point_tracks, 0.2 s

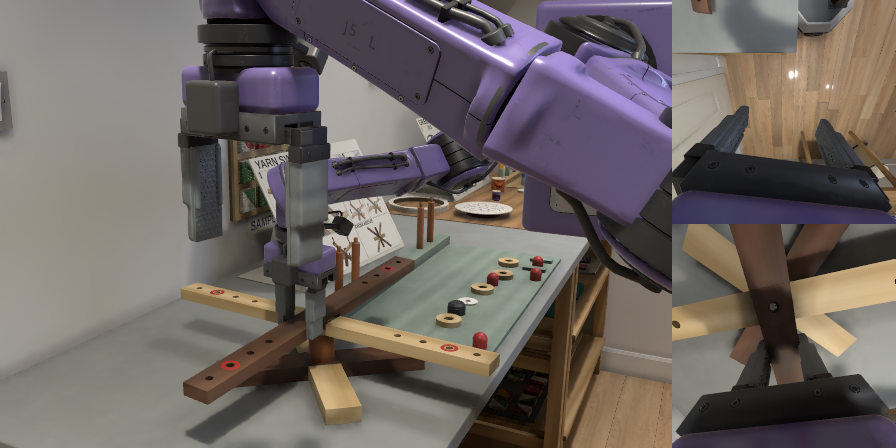R -52 147 1035, -1 95 30, 84 17 -52, 40. L -63 8 533, -1 97 24, 78 15 -60, 94. Base. Camera 490, 0 -97 -24
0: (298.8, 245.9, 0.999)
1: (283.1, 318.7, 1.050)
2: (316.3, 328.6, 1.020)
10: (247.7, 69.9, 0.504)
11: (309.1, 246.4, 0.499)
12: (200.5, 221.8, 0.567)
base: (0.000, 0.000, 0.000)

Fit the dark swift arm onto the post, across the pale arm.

0: (299.2, 249.6, 0.995)
1: (293.4, 324.1, 1.041)
2: (304.9, 327.9, 1.030)
10: (247.6, 70.2, 0.504)
11: (309.0, 246.9, 0.498)
12: (200.4, 222.1, 0.567)
